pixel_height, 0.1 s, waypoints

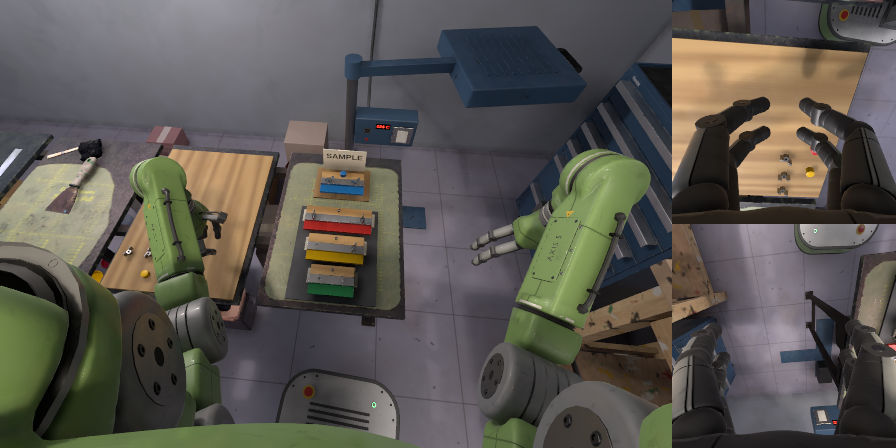R 374 578 274, 0 100 0, -99 0 17, 126, tips 18 -74 147, 18 74 147, -18 74 147, -18 -74 147. L -335 691 373, 1 100 0, -5 0 -100, 30, tips 19 23 146, 18 -23 146, -18 -23 146, -18 23 146. Base. Camera 782, 0 85 53, 100 0 0

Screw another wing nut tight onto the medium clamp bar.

R512258204500500500500 L184244080500445501501t500501500i500500500m500499500r500500500 B500500500
